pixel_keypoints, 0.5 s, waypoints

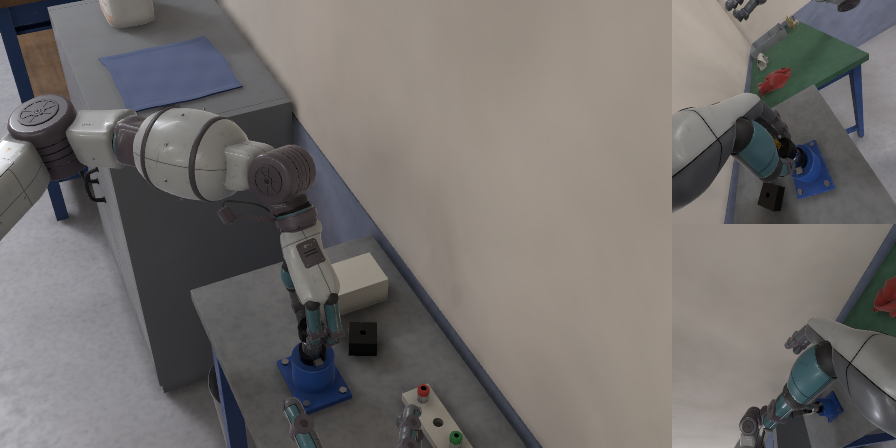R 20 217 909, -11 -78 62, 92 16 36, 119, tips 21 -14 152, 30 130 154, 6 130 155. L -40 164 1302, 1 76 65, -51 -56 65, 32, tips 21 -31 153, 34 -84 155, 9 -84 154. Base. Camera 1123, 0 -75 -66

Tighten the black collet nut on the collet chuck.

R530901500t500500500i500500500 L473572500471639498476664503t502484497i499509498m500507498
